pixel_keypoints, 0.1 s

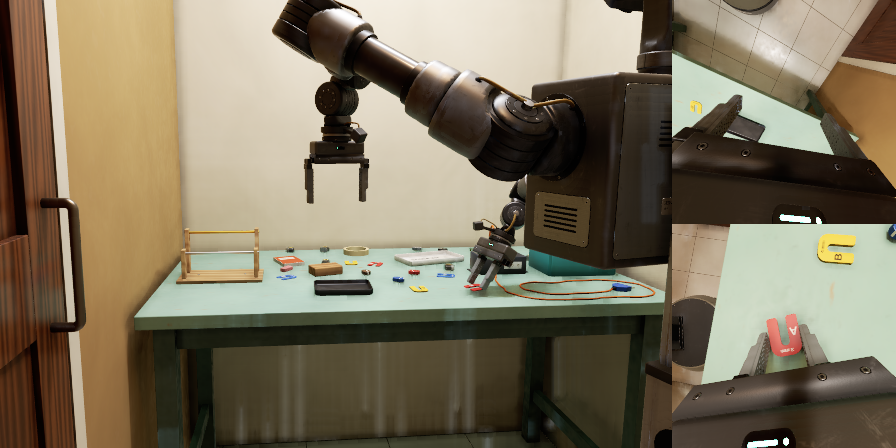R 390 160 1517, -49 87 -4, -45 -21 87, 42. L 2 -59 1209, 0 99 15, -94 5 -32, 110. Base. Camera 416, 0 -99 -15

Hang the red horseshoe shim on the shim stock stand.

R667504494653567506638555496 L500376499471460499527457499
